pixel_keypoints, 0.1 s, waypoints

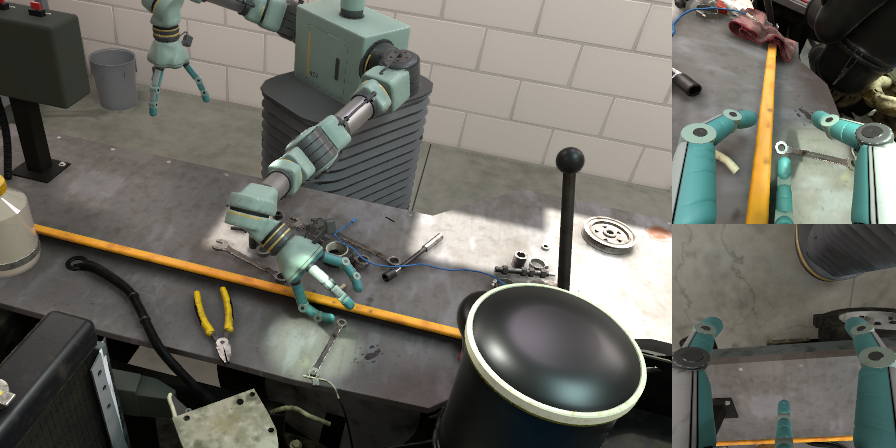R -405 -312 1487, -8 79 60, 65 50 -57, 142, tips 0 -82 147, 71 41 147, -71 41 147. L 15 142 1097, 72 69 3, 13 -9 -99, 70, tips 0 43 145, 37 -22 146, -37 -21 145. Camera 796, 9 -80 -60

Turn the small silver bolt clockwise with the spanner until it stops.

R332240500 L462549500514618498506615503t500499500i500500500m500499500
